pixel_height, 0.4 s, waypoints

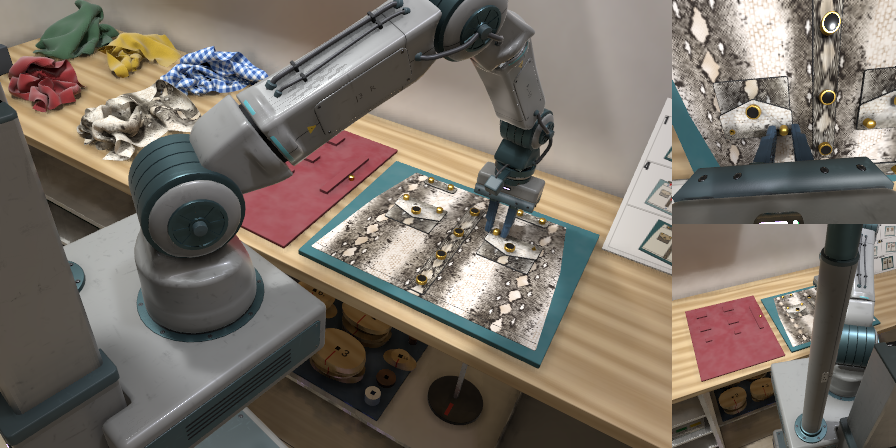R 337 677 852, 0 100 0, -84 0 54, 21. Base. Camera 712, 2 62 78, 100 -4 0

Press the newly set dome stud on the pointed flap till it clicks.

R498222048 B500500500
